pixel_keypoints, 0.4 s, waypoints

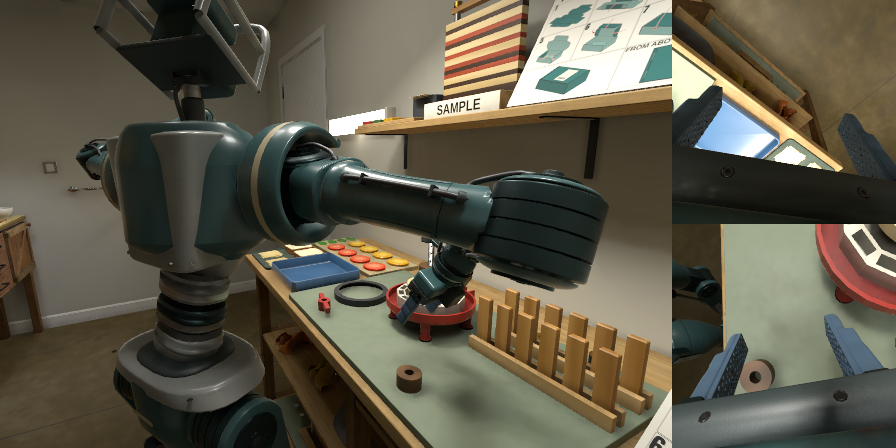R 167 178 721, -30 73 62, 82 -13 55, 74. L -378 -99 1064, 2 98 20, -82 -9 56, 110. Base. Camera 461, -2 -98 -20

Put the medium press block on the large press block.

R606633416556703409587674428 L371389500 B500500500
